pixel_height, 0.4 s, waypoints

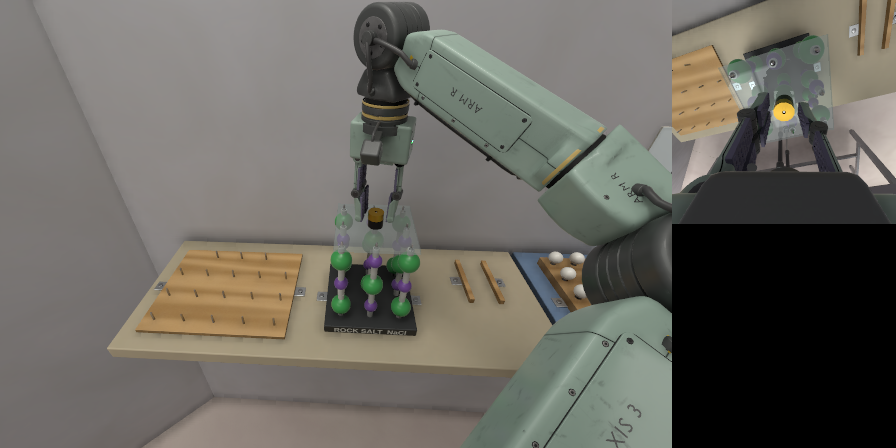R 67 278 436, 0 100 0, 95 0 -32, 36. Camera 501, 0 58 81, 100 0 0

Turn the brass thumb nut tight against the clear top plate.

R376207223500415500464
